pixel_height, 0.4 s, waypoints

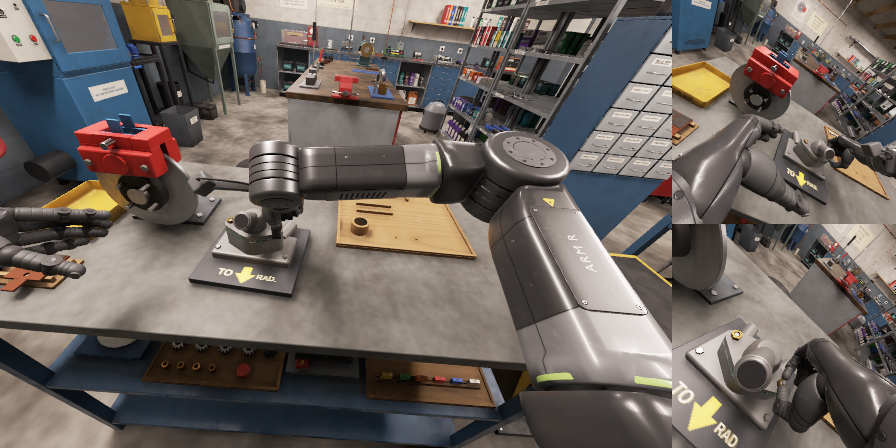R -91 346 397, -1 100 6, -12 -6 99, 2, tips 17 33 107, 18 57 108, 7 44 68, -10 41 61, -22 40 55. L -305 251 238, 86 37 36, 42 -9 -90, 96, tips 15 12 123, 21 -106 124, 4 -106 125, -13 -107 122, -28 -104 102. Base. Head -26 28. Camera 435, 6 63 78, 100 -10 0

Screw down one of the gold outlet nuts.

R277228088500504500498t502513493i503487492m500501499r500500500l501500499 L087240184500500500500 B500500500
